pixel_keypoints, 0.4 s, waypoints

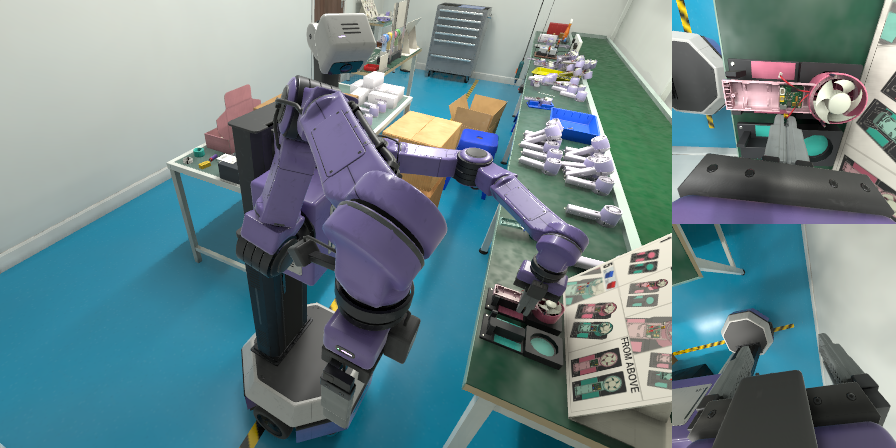R 27 170 398, -5 79 61, -50 51 -70, 94. L 465 207 859, -4 79 62, 83 38 -42, 4. Base. Camera 720, 5 -79 -61

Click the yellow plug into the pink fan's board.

R534618500 L707566495690620497684615494 B500500500
